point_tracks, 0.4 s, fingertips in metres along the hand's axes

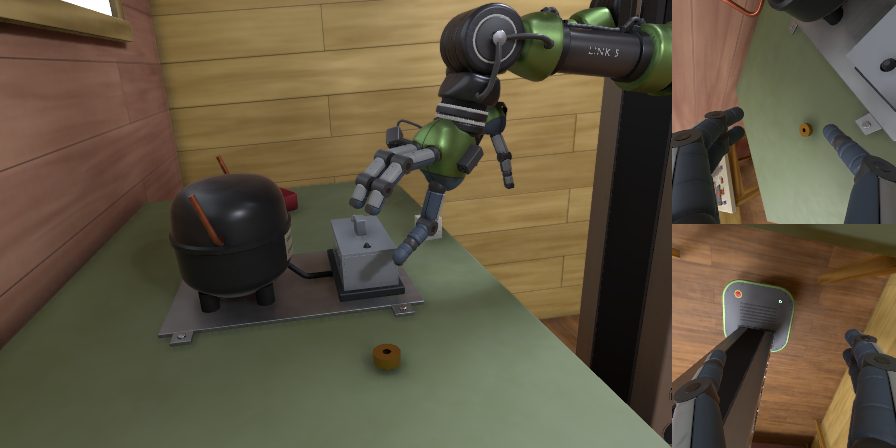R 313 -105 982, 8 94 32, -37 -28 89, 126, tips 0 -75 146, 12 74 147, -12 74 147. L 57 4 519, -61 75 -25, 42 57 70, 87, tips 0 53 145, 12 -51 146, -12 -51 147. Base. Camera 1154, -8 -94 -32
0: (485.1, 115.4, 0.943)
1: (507.5, 180.1, 0.917)
2: (462.4, 167.4, 1.047)
3 thumb: (0.000, -0.075, 0.146)
4 index: (0.012, 0.074, 0.147)
5 middle: (-0.012, 0.074, 0.147)
10: (445.1, 149.5, 0.549)
11: (401.6, 251.9, 0.557)
12: (368.1, 197.2, 0.482)
13 thumb: (0.000, 0.053, 0.145)
14 index: (0.012, -0.051, 0.146)
15 middle: (-0.012, -0.051, 0.147)
base: (0.000, 0.000, 0.000)

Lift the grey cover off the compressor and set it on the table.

0: (485.2, 115.3, 0.943)
1: (507.6, 180.1, 0.917)
2: (462.4, 167.4, 1.047)
10: (456.3, 144.7, 0.541)
11: (410.1, 248.1, 0.548)
12: (348.6, 180.2, 0.544)
14 index: (0.012, -0.052, 0.146)
15 middle: (-0.012, -0.052, 0.146)
